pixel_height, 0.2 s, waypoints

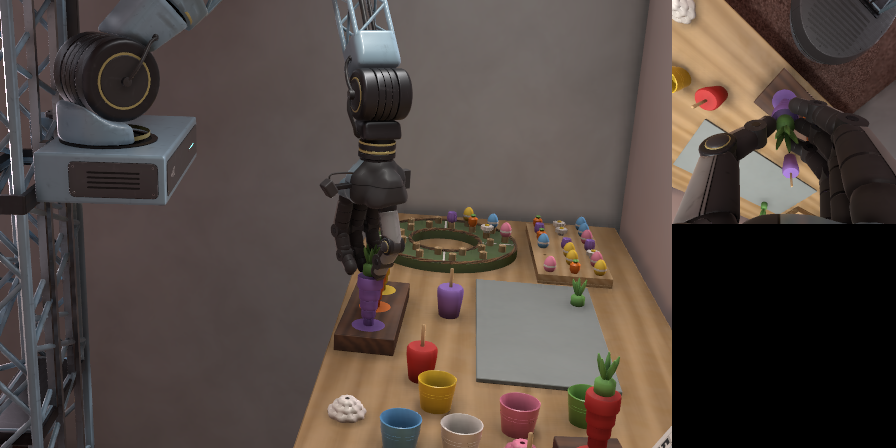R 75 493 1408, 0 100 0, -52 0 86, 23, tips 0 -22 175, 30 14 176, 0 24 179, -30 15 176. Base. Camera 636, 1 29 96, 100 -3 0

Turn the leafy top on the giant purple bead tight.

R370257149500473500499t500500500i500502500m500501499r500502500 B500500500
